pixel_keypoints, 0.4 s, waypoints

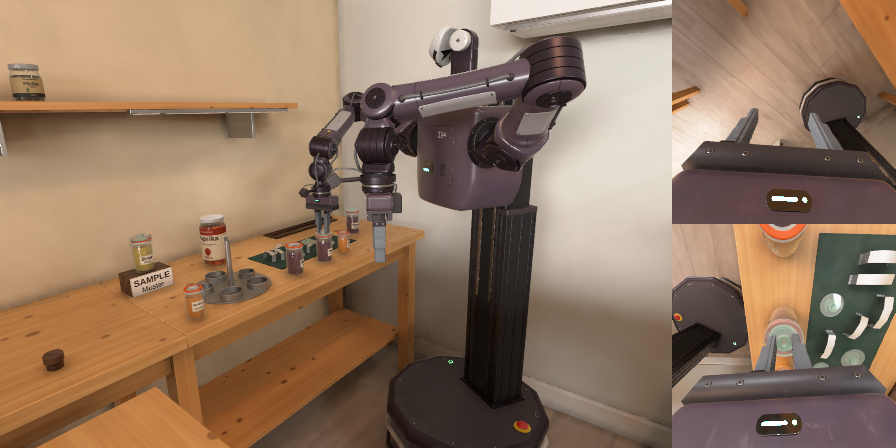R -45 19 1445, 4 97 25, -82 -12 56, 21. L 87 51 835, 4 97 25, 5 -25 97, 73. Base. Camera 494, -3 -97 -25

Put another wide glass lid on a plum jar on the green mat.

R485457500493509497480506504 L541449500540526500543547500 B500500500
